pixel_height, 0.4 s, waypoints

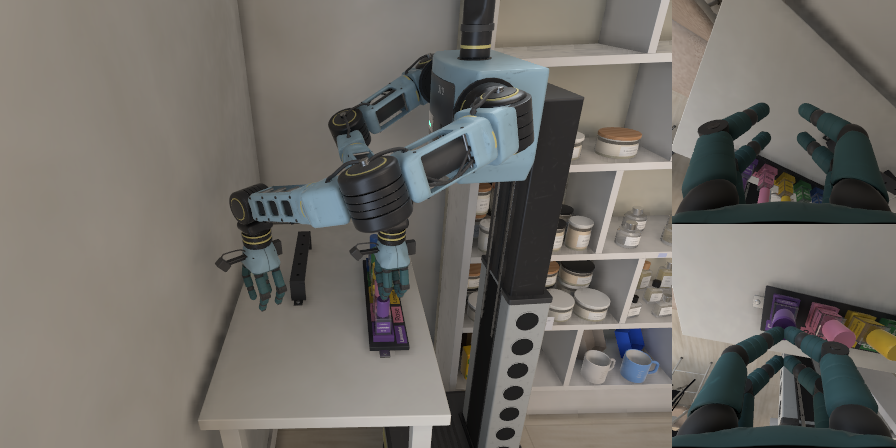R 100 606 832, 1 100 -1, -21 1 98, 0, tips 18 -6 132, 19 7 132, -19 6 132, -19 -7 132. L -176 576 788, 0 100 0, -56 0 83, 29, tips 19 23 131, 19 -23 131, -19 -23 131, -19 23 131. Base. Camera 741, -2 46 89, 100 4 0

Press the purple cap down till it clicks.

R390292129t500505498i500493497m500493497r500507497 L264295165500500500501t500499500i500499500m500500500r500500500 B500500500
